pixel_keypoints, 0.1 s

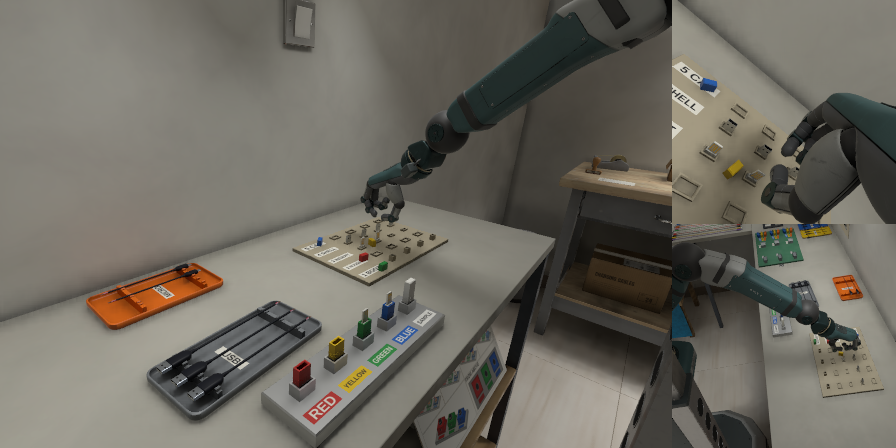R 94 -8 818, -8 92 38, -67 -33 66, 5, tips 17 33 106, 18 61 107, 6 44 74. Base. Camera 328, 5 -94 -35

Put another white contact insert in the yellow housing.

R548428509544510511538505506t500500500i500500500m500500500 B500500500
